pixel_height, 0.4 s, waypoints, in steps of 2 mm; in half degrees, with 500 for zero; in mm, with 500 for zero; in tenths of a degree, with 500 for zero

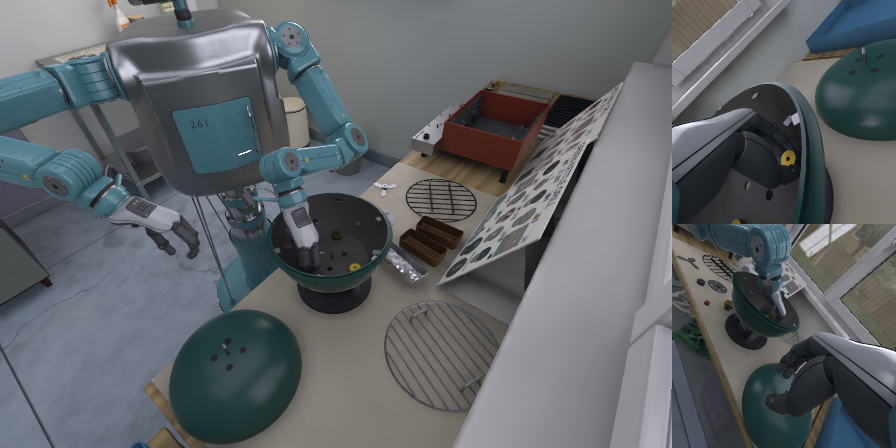R -339 489 461, 10 99 -2, 98 -10 -20, 33, tips 15 23 124, 23 71 125, 7 71 125. L -105 589 505, -7 100 -2, -56 -2 83, 20, tips 15 -30 124, 24 -64 125, 6 -66 125. Base. Camera 1492, -4 68 73, 100 5 0

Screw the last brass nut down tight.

R180249501500500500499t500500500i500500500m500500500 L303260450497569498482t501483495i499508498m499508498 B500500500
